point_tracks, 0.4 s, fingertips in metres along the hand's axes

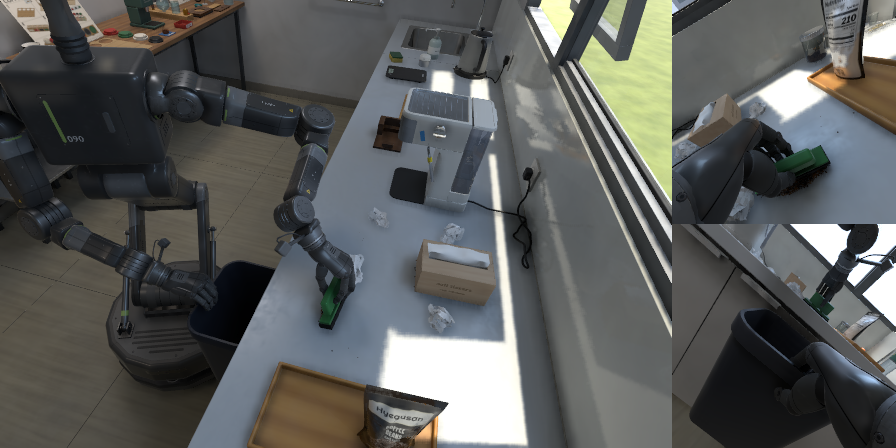R -357 215 1064, 36 72 59, 93 -20 -32, 0, tips 15 38 124, 20 54 125, 5 52 125, -13 51 120, -27 61 108. L -5 172 889, -3 87 49, -95 -18 26, 13, tips 11 -27 125, 25 -54 124, 4 -57 125, -13 -57 122, -27 -56 109. Base. Camera 1583, 7 -73 -68
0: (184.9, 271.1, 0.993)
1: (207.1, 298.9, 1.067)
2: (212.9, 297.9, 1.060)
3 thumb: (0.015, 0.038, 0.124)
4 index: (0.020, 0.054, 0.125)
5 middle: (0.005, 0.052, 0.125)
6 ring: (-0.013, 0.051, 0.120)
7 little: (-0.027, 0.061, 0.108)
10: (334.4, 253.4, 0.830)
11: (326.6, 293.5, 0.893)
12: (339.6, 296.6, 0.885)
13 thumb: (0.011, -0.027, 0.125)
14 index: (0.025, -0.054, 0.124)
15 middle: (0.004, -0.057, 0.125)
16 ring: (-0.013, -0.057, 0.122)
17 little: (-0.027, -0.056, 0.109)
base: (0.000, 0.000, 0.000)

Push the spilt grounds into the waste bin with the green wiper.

0: (184.4, 270.8, 0.993)
1: (207.1, 298.6, 1.066)
2: (212.8, 297.5, 1.059)
3 thumb: (0.019, 0.072, 0.106)
4 index: (0.020, 0.039, 0.119)
5 middle: (0.005, 0.045, 0.121)
6 ring: (-0.012, 0.046, 0.118)
10: (312.6, 249.1, 0.838)
11: (308.4, 289.5, 0.901)
12: (316.1, 291.5, 0.895)
13 thumb: (0.016, -0.057, 0.114)
14 index: (0.020, -0.040, 0.117)
15 middle: (0.004, -0.053, 0.123)
16 ring: (-0.012, -0.053, 0.120)
17 little: (-0.027, -0.054, 0.109)
